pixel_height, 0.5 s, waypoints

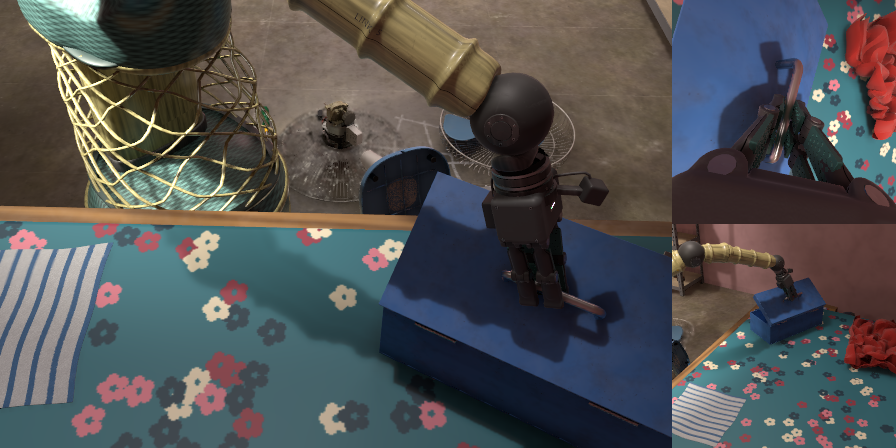R 254 658 495, 29 90 -32, -49 -15 -86, 12. Camera 893, 0 74 67, 100 0 0

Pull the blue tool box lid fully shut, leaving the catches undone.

R547278197482500511499
